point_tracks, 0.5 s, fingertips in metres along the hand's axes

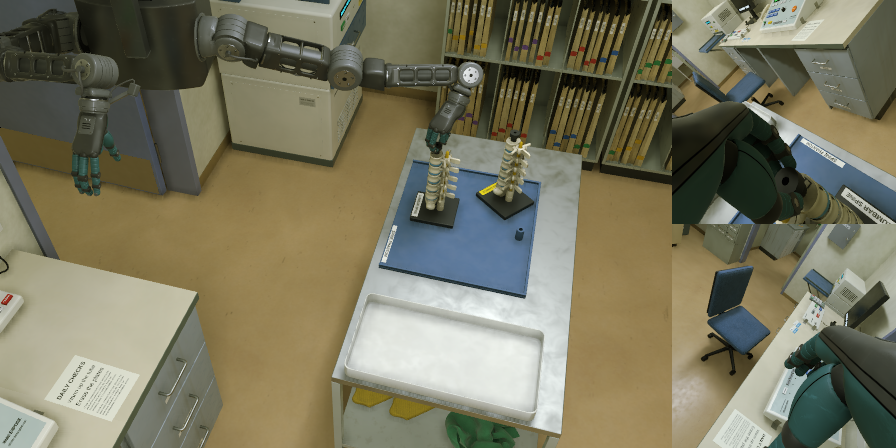R -513 -113 1523, 4 71 70, -21 69 -69, 96, tips 15 -12 123, 21 106 124, 4 106 125, -13 107 122. L 303 -237 2033, 2 69 72, 65 -55 52, 23, tips 16 -28 124, 24 -65 125, 7 -66 125, -10 -43 56. Base. Camera 1604, -2 -69 -72
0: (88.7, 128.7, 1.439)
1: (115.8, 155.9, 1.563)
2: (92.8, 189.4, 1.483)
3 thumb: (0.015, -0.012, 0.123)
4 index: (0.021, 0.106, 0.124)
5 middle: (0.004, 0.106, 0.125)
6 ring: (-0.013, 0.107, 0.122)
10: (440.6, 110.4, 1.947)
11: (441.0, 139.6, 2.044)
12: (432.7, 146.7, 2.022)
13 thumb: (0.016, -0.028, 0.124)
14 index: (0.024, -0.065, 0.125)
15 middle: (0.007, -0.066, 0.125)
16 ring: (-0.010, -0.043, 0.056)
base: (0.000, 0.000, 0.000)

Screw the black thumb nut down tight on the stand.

0: (88.6, 128.7, 1.439)
1: (115.7, 156.0, 1.563)
2: (92.7, 189.5, 1.483)
10: (440.9, 109.6, 1.943)
11: (435.8, 136.8, 2.048)
12: (438.1, 147.9, 2.013)
13 thumb: (0.016, -0.024, 0.124)
14 index: (0.024, -0.069, 0.125)
15 middle: (0.007, -0.070, 0.125)
16 ring: (-0.010, -0.042, 0.057)
